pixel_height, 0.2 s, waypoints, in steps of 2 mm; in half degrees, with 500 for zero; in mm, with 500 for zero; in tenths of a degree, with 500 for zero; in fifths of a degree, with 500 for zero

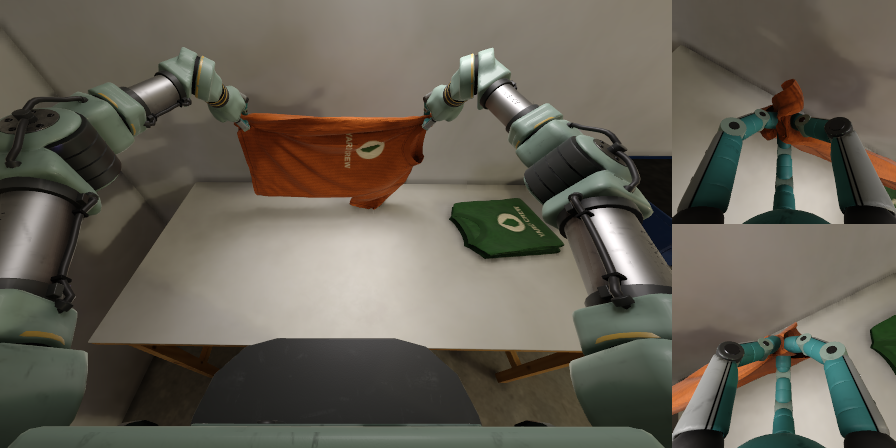R 290 310 718, 0 68 73, 50 63 -59, 5, tips 0 -12 145, 8 3 143, -9 4 143. L -289 311 713, 0 69 73, 49 -63 60, 6, tips 0 12 144, 10 -4 143, -10 -5 143. Base. Head 0 48. Camera 1536, 0 75 67, 100 0 0

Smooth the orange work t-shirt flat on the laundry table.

R427129599494500500504t500518488i479490484m523488484 L242129598494500500499t500483490i478511485m522512484 B500500500 E500500
